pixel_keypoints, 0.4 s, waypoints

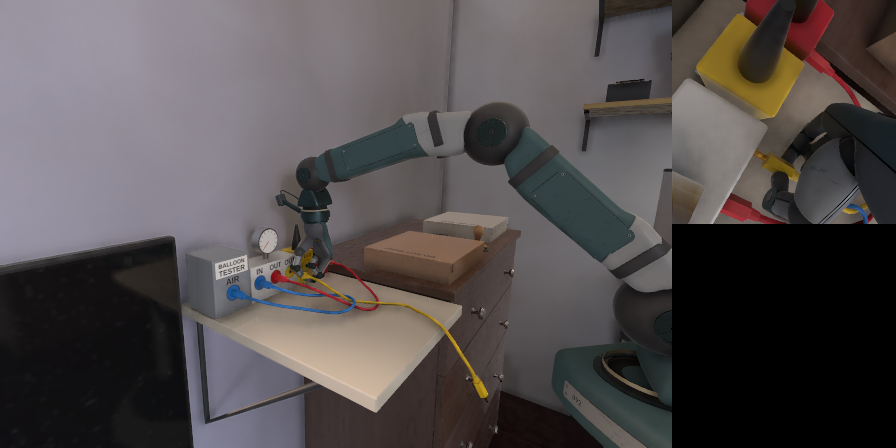R -75 127 757, -42 87 -26, 62 48 62, 1, tips 18 35 106, 19 57 107, 7 45 63. Base. Camera 298, 0 -98 -19

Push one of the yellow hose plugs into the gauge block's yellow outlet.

R486512504462581505467585500t502515492i503484490m500499501 B500500500
